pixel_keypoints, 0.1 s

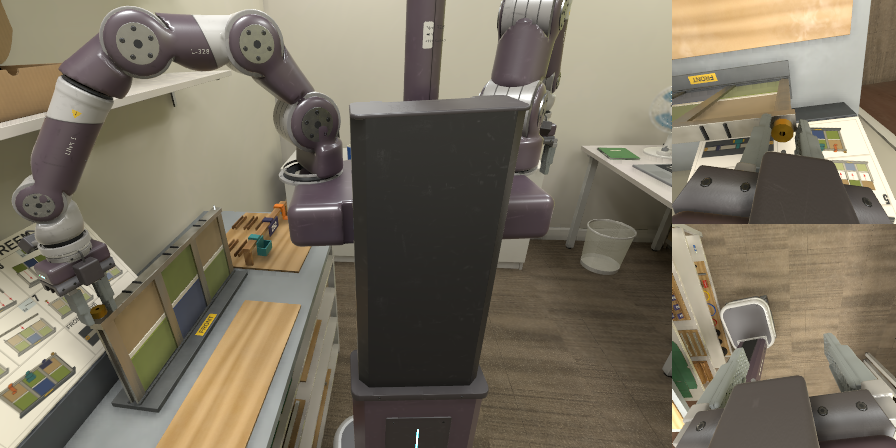R 503 -145 969, 5 88 47, 100 -4 -4, 94. L -432 156 658, 6 88 47, -47 44 -77, 32. Base. Camera 683, -5 -88 -47

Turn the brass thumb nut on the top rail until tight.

R695350500664419500708416500 L236543501254642496270612505
